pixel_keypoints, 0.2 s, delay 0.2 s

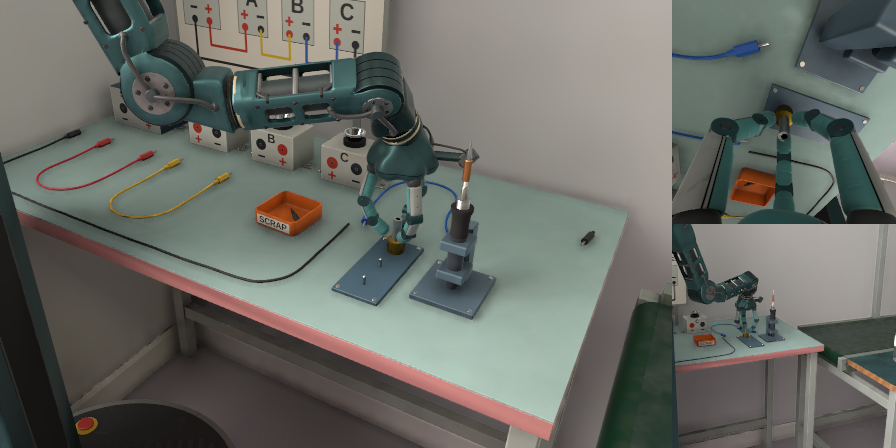R 91 4 929, -2 86 50, -64 38 -67, 23, tips 0 -20 153, 17 10 153, -17 10 152. Camera 1320, 2 -86 -51

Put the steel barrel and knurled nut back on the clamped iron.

R565392500563498492555506508t500510500i492495500m507496501
